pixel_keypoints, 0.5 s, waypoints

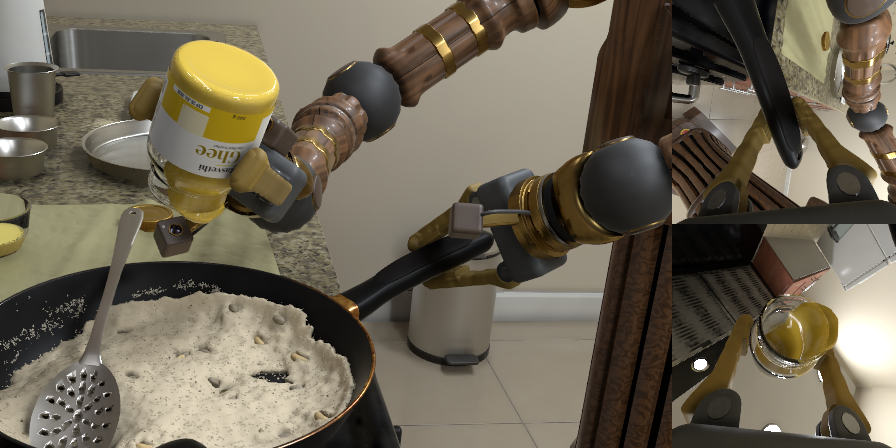R -91 -59 620, -20 -15 -97, 79 56 -25, 73. L 90 31 849, -63 29 72, -37 -93 5, 18. Camera 415, 7 -93 -36

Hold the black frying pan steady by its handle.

R416421501312341499421395504 L698491500592535500601565501
